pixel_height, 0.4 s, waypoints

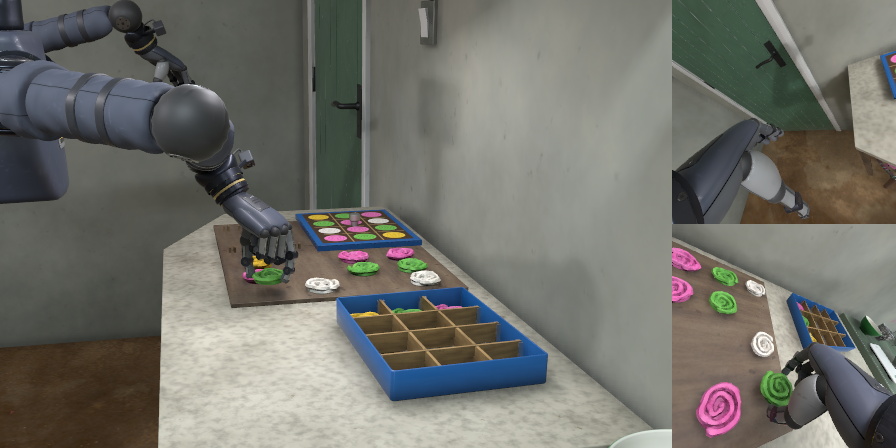R -110 390 1243, 0 100 0, 91 0 -41, 32, tips 15 12 125, 15 76 125, 6 44 65, -10 41 58, -22 41 52. L -390 171 1908, 0 100 0, -68 0 -73, 96, tips 15 12 123, 21 -106 124, 4 -106 125, -13 -107 122, -28 -104 102. Base. Camera 436, 0 24 97, 100 0 0

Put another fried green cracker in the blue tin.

R293260082505514497485t500513499i501487498m500501498r499502498l500501499 L171100265 B500500500
